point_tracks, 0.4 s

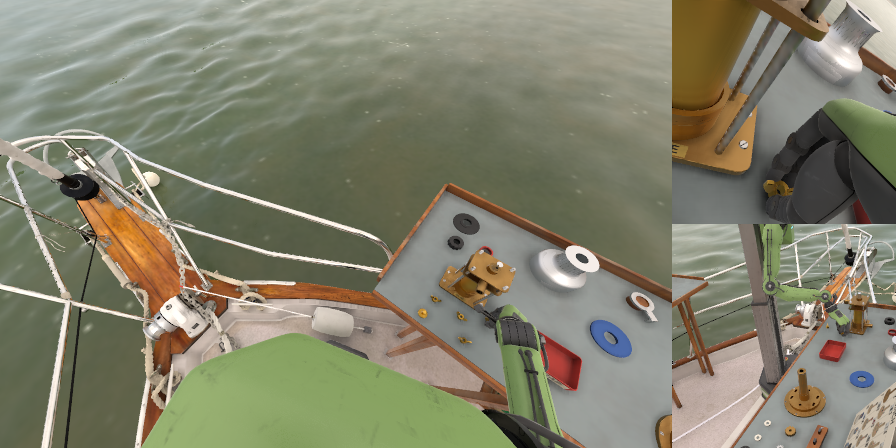R 490 306 706, 0 55 83, 85 -44 29, 8, tips 15 32 124, 24 54 125, 6 56 125, -10 43 56. Base. Camera 772, 0 -55 -83
0: (516.0, 311.7, 0.606)
1: (487.4, 322.7, 0.702)
2: (493.3, 317.7, 0.710)
3: (0.015, 0.032, 0.124)
4: (0.024, 0.054, 0.125)
5: (0.006, 0.056, 0.125)
6: (-0.010, 0.043, 0.056)
base: (0.000, 0.000, 0.000)

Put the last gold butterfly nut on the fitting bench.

0: (516.3, 311.9, 0.606)
1: (487.5, 322.9, 0.702)
2: (493.6, 317.6, 0.710)
3: (0.015, 0.031, 0.124)
4: (0.024, 0.056, 0.125)
5: (0.006, 0.058, 0.125)
